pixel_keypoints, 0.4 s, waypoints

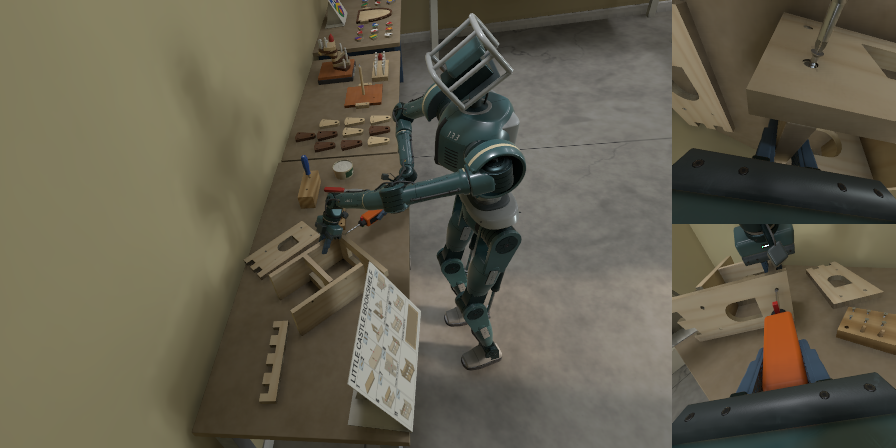R 160 -41 1884, -63 77 -1, -60 -48 64, 42. L -51 96 1794, -25 87 42, 58 48 -65, 18. Base. Camera 1386, -17 -71 -68

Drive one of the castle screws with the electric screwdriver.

R556450499540489500533480496 L494494502489537505485533499 B500500500
